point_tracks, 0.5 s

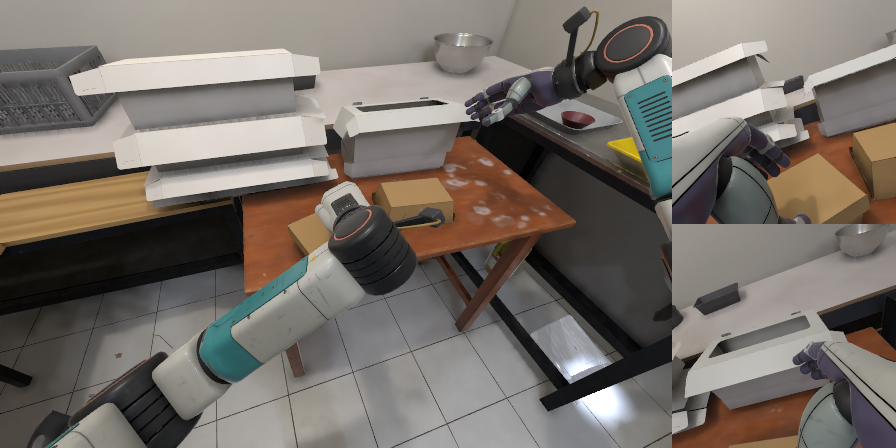R 282 -224 556, -79 45 42, 15 -52 84, 93, tips 14 -25 115, 21 118 110, 4 119 114, -13 120 110, -29 115 88. L 38 -11 505, 17 29 94, 45 83 -34, 49, tips 15 -16 122, 21 -80 123, 4 -80 123, -12 -80 120, -28 -82 106. Camera 474, 0 -71 -71
0: (538.8, 73.1, 0.506)
1: (482.2, 118.7, 0.509)
2: (466.6, 108.3, 0.604)
3: (0.014, -0.025, 0.115)
4: (0.021, 0.118, 0.110)
5: (0.004, 0.119, 0.114)
6: (-0.013, 0.120, 0.110)
7: (-0.029, 0.115, 0.088)
10: (346.7, 191.0, 0.392)
11: (364.4, 233.0, 0.493)
12: (346.7, 202.1, 0.517)
13: (0.015, -0.016, 0.122)
14: (0.021, -0.080, 0.123)
15: (0.004, -0.080, 0.123)
16: (-0.012, -0.080, 0.120)
17: (-0.028, -0.082, 0.106)

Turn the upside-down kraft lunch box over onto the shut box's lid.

0: (538.7, 118.2, 0.563)
1: (491.9, 158.1, 0.553)
2: (468.2, 136.1, 0.640)
3: (0.015, -0.025, 0.114)
4: (0.021, 0.118, 0.109)
6: (-0.013, 0.121, 0.111)
7: (-0.029, 0.115, 0.089)
10: (317.3, 164.7, 0.397)
11: (359.0, 215.8, 0.473)
12: (338.8, 192.8, 0.514)
13: (0.014, -0.015, 0.122)
17: (-0.028, -0.081, 0.106)
